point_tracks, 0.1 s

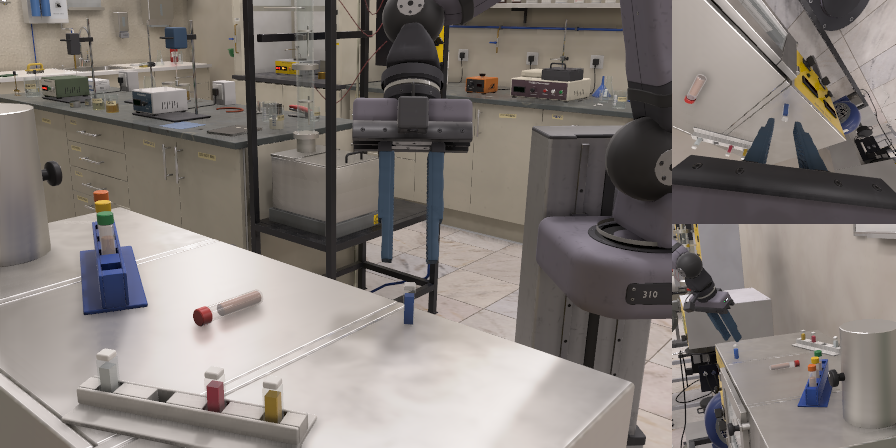R 79 29 751, -4 97 -22, 100 2 -7, 36. Camera 327, 0 -96 -29
0: (410.2, 143.1, 0.778)
1: (382.3, 249.1, 0.753)
2: (435.0, 250.5, 0.750)

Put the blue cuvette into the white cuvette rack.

0: (410.6, 146.7, 0.778)
1: (382.3, 252.8, 0.753)
2: (434.9, 254.4, 0.750)
